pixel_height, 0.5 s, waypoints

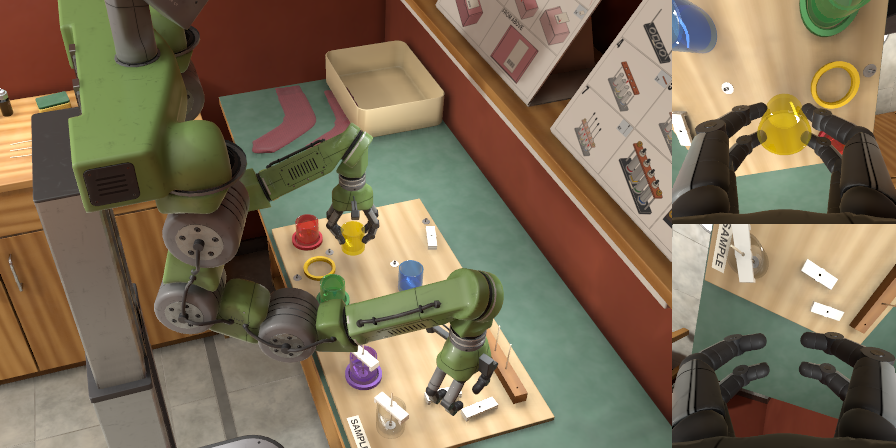R 200 1137 858, 0 100 -1, 72 0 70, 33, tips 18 -25 131, 18 24 130, -18 24 130, -18 -24 130. L 20 1207 1375, 1 100 0, -100 1 -4, 36, tips 19 26 146, 18 -26 146, -18 -28 146, -18 29 146. Base. Camera 1301, -1 65 76, 100 2 0

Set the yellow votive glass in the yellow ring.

R458394164500500500499i500499500m500500500r500500500 L318246087500500501485t500488496i500519494m500521493r500479493 B500500500
